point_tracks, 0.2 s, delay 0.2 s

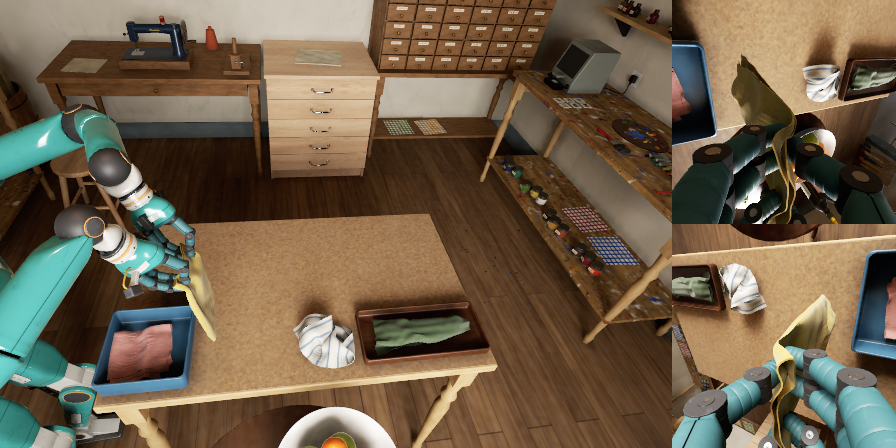R -323 117 822, 37 48 79, -90 38 19, 0, tips 0 -7 146, 12 6 148, -12 5 147. L -332 63 879, 42 74 53, 90 -39 -18, 0, tips 0 7 146, 12 -4 147, -12 -5 148. Base. Camera 1000, 7 -72 -69
0: (135.4, 255.1, 0.727)
1: (183.8, 277.6, 0.821)
2: (175.8, 281.0, 0.824)
3: (0.000, -0.007, 0.146)
4: (0.012, 0.006, 0.148)
5: (-0.012, 0.005, 0.147)
10: (149.3, 210.9, 0.815)
11: (189.3, 249.7, 0.877)
12: (181.8, 253.1, 0.881)
13: (0.000, 0.007, 0.146)
14: (0.012, -0.004, 0.147)
15: (-0.012, -0.005, 0.148)
base: (0.000, 0.000, 0.000)

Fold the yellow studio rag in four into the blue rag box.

0: (135.6, 255.6, 0.728)
1: (184.0, 278.1, 0.821)
2: (176.0, 281.5, 0.825)
3: (0.000, 0.017, 0.133)
4: (0.012, -0.014, 0.138)
5: (-0.012, -0.012, 0.138)
10: (149.7, 210.9, 0.816)
11: (189.7, 249.6, 0.878)
12: (182.1, 253.0, 0.882)
13: (0.000, -0.017, 0.133)
14: (0.012, 0.015, 0.138)
15: (-0.012, 0.014, 0.138)
base: (0.002, -0.006, 0.007)
